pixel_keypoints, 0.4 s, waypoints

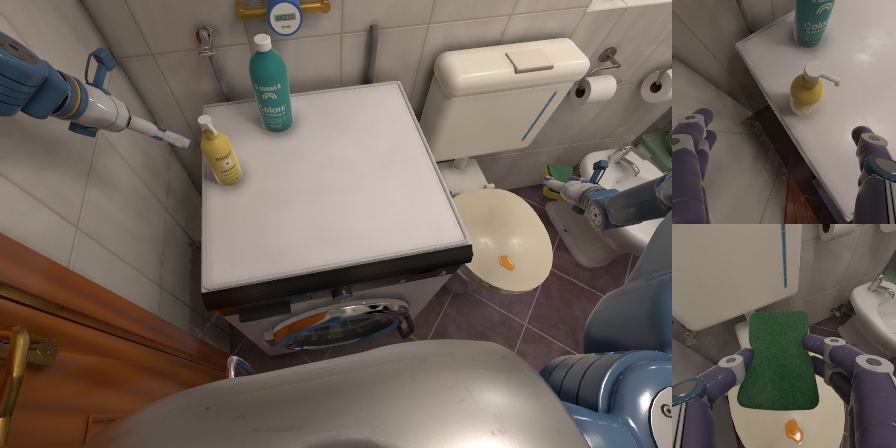R 608 -113 877, 17 -37 91, 97 20 -11, 45, tips 0 -35 145, 12 25 146, -12 28 147. L -337 -174 589, 16 -3 99, 91 39 -13, 126, tips 0 75 145, 12 -74 147, -12 -74 147. Camera 1507, 0 -49 -87

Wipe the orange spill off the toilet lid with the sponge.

R745457507712436505732440507t500505499i500498500m500495499 L254323500348377500281334500
